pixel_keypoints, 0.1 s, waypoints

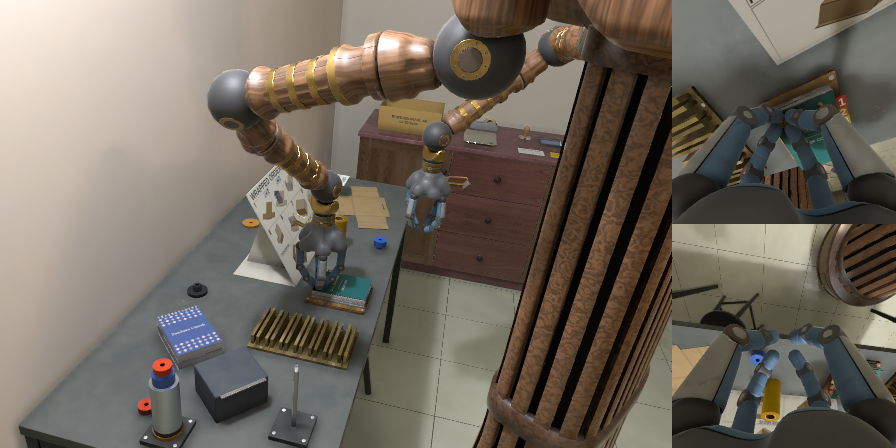R 262 2 1658, -8 88 46, -77 24 -59, 28, tips 0 -24 179, 24 0 178, 0 24 179, -24 0 179. L -46 155 1494, -8 88 46, -9 -47 88, 12, tips 0 15 178, 16 1 179, 1 -16 179, -15 0 179. Base. Camera 878, 7 -88 -46

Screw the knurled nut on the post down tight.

R590446500588497498580501502t500500500i500500500m500500500r500500500 L485526500483580496481585503t500493496i488499494m501511494r513498493 B501500500
